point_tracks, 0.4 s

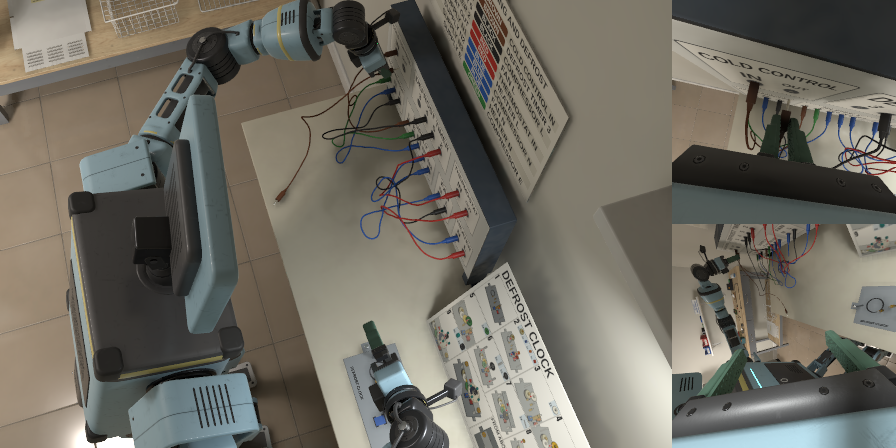R 83 225 1256, -22 -50 84, 39 74 54, 110. L 114 -363 1661, 42 28 86, 30 86 -42, 12. Base. Camera 1623, -2 -42 -91
0: (401.4, 397.5, 1.155)
1: (368.0, 325.5, 1.221)
2: (394.2, 372.9, 1.291)
10: (363.9, 43.1, 1.558)
11: (385.6, 73.9, 1.655)
12: (381.2, 63.5, 1.668)
base: (0.000, 0.000, 0.000)

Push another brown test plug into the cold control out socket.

0: (401.4, 397.5, 1.155)
1: (368.0, 325.5, 1.221)
2: (394.2, 372.8, 1.291)
10: (368.5, 43.4, 1.560)
11: (389.1, 72.2, 1.660)
12: (386.3, 65.6, 1.668)
